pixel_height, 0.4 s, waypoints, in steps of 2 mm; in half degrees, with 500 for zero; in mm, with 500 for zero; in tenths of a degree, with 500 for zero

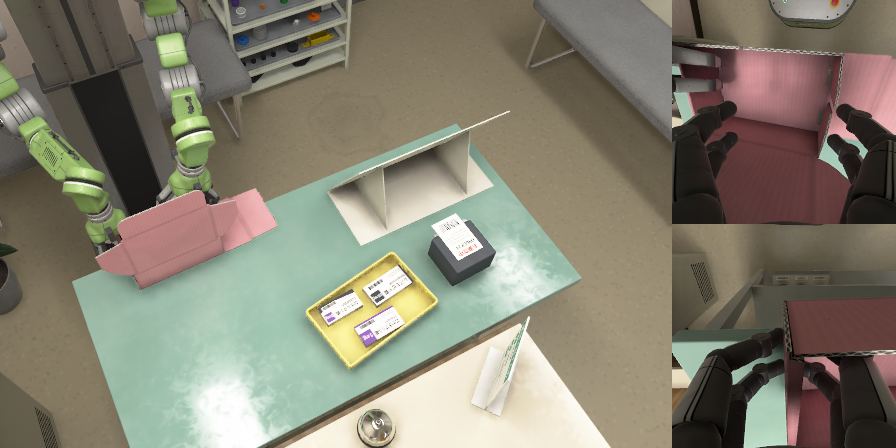R -492 1392 777, 11 98 -14, 87 -3 49, 3, tips 19 -5 142, 18 14 142, -18 14 143, -18 -5 142. L -324 1292 839, -20 97 -14, 83 24 50, 100, tips 18 60 147, 18 -56 147, -18 -59 147, -18 57 147. Base. Camera 2266, 2 85 53, 100 -3 0

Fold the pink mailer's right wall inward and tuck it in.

R122253437500500500497t500519488i500467477m500469483r500533475 L159230485495506507487t500494500i500508500m500506500r500493500 B500500500
